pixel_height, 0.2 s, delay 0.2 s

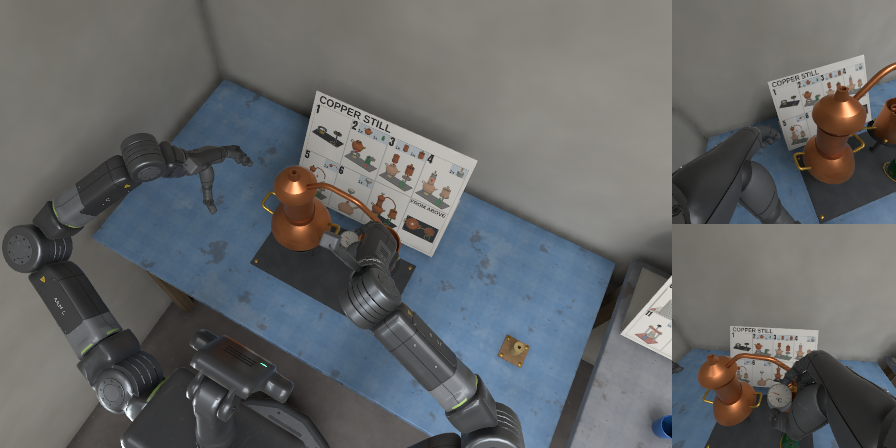R 31 916 400, -43 82 38, 67 0 75, 20, tips 15 23 124, 15 71 125, 7 45 62, -10 42 56, -22 42 51. L -226 1018 576, 36 90 -25, -46 -6 -89, 96, tips 15 22 117, 21 -116 118, 4 -116 119, -12 -117 116, -28 -114 96. Base. Camera 1294, 0 90 43, 100 0 0

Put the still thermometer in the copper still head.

R303203405501500500485t501511498i501488497m500500500r500500500l501499501 L230185276500500500500t500501500m500500500r500501500l500500500 B500500500
